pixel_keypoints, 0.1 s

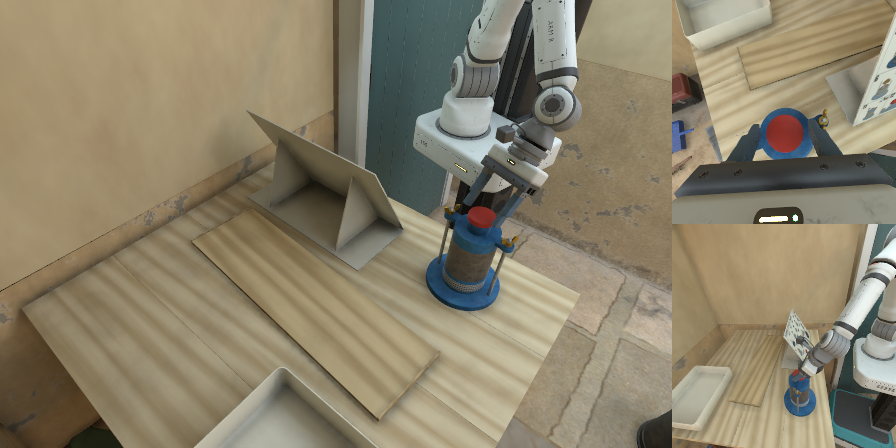R 296 -28 853, -47 80 36, -50 -58 64, 68. Base. Camera 778, 0 -74 -67

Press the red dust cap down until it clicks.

R696381494 B500500500
